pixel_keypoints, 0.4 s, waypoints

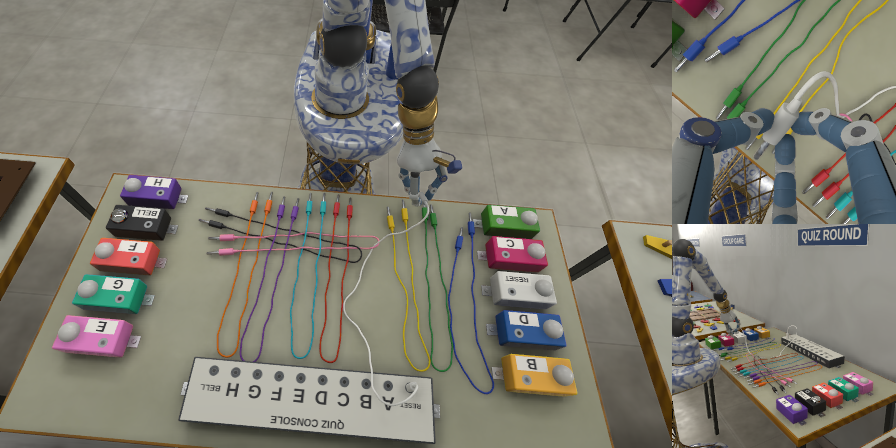R 190 -62 815, 17 74 65, -98 22 1, 15, tips 0 -17 146, 11 8 144, -12 8 145. Base. Camera 844, 3 -49 -87

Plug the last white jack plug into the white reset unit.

R615419512632491467624496466t500516492i484489490m518488489 B500500500
